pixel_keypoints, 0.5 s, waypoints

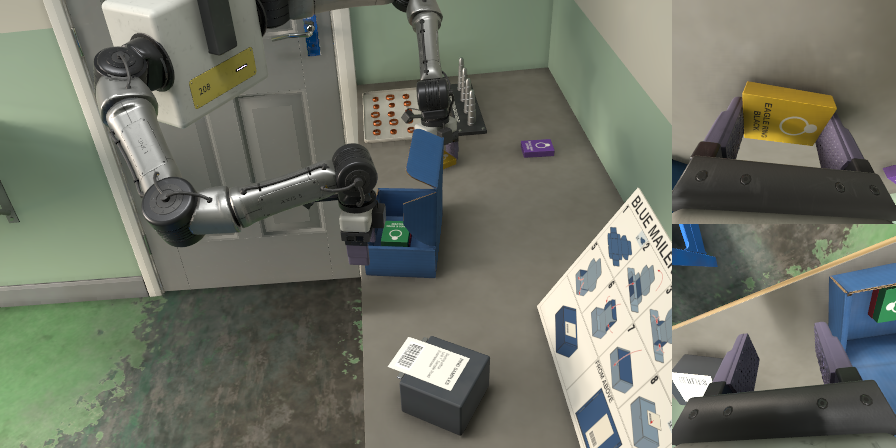R 50 44 1312, 10 80 59, 20 -60 77, 59. L 261 -165 1756, 16 85 51, 88 -36 32, 73. Base. Camera 1776, -11 -80 -59

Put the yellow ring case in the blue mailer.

R520455500 L584298454601357460578377453 B500500500
